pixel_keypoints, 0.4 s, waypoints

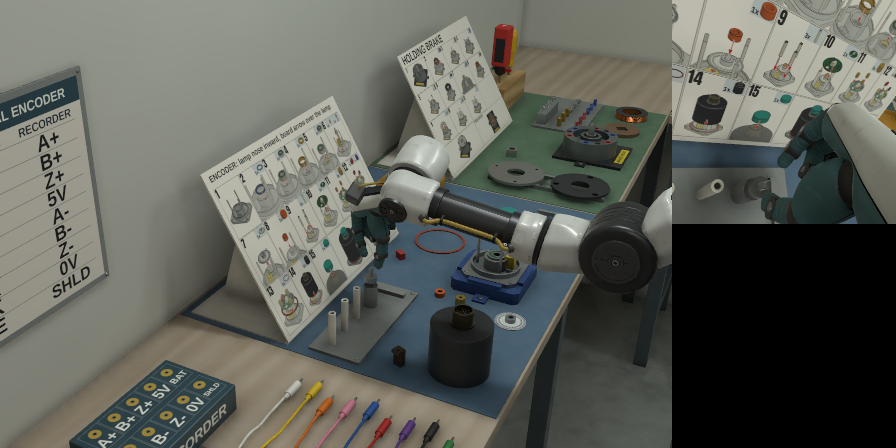R 57 51 1404, 1 89 46, -52 -39 76, 14, tips 15 26 125, 15 67 125, 6 43 74, -10 40 66, -22 39 60. Base. Camera 797, 0 -89 -46

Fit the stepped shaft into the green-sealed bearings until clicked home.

R535468509540571509529557508t500500500i500499500m500500500r500500500l500500500 B500500500
